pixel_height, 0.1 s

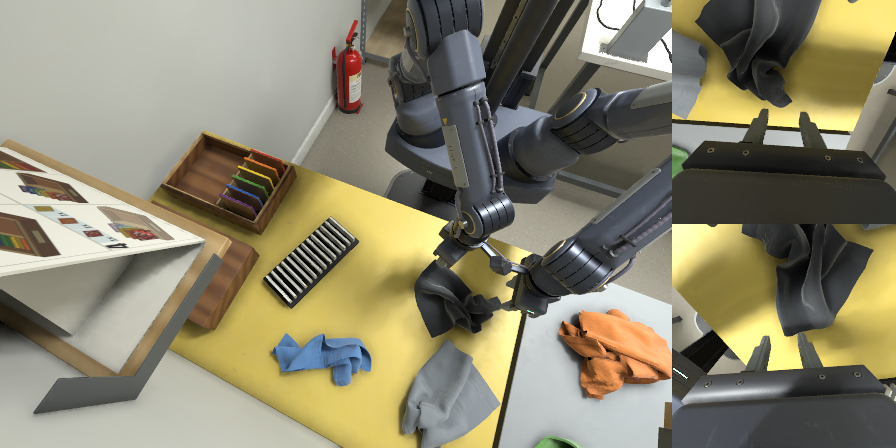R 236 719 242, 0 100 0, -76 0 -65, 39. L 358 718 148, 0 100 0, 43 0 90, 44. Base. Camera 801, -4 91 42, 100 4 0

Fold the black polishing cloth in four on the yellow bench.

R446256073 L507295074 B500500500
